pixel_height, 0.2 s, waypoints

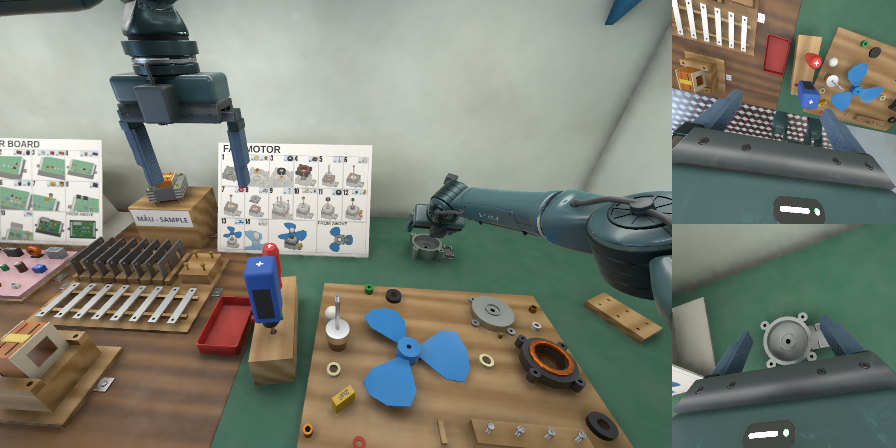R 251 419 628, 11 76 64, 99 -1 -16, 94. L -183 149 350, 0 100 0, 100 0 -5, 110. Base. Camera 495, 0 54 84, 100 0 0

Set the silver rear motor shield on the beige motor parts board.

R428229074500500500500 L197175346 B500500500
